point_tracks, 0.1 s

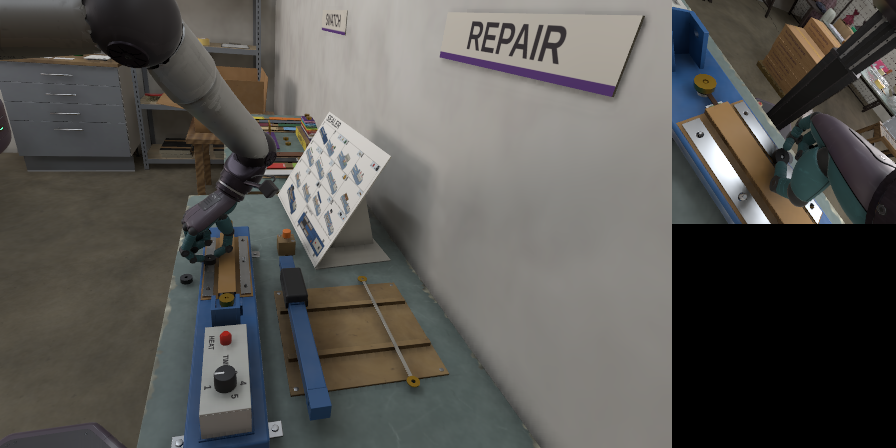R -252 71 794, -8 89 46, -79 22 -57, 9, tips 18 29 107, 18 63 109, 6 44 65, -9 41 57, -21 41 52. Base. Camera 511, 8 -89 -45
0: (203.8, 203.7, 0.739)
1: (214.7, 256.9, 0.802)
2: (200.5, 260.8, 0.786)
3: (0.018, 0.029, 0.107)
4: (0.018, 0.063, 0.109)
5: (0.006, 0.044, 0.065)
6: (-0.009, 0.041, 0.057)
7: (-0.021, 0.041, 0.052)
base: (0.000, 0.000, 0.000)

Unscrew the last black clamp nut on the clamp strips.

0: (204.0, 204.2, 0.739)
1: (211.0, 257.1, 0.802)
2: (204.4, 261.9, 0.785)
3: (0.018, 0.037, 0.103)
4: (0.020, 0.052, 0.103)
5: (0.006, 0.045, 0.063)
6: (-0.010, 0.041, 0.056)
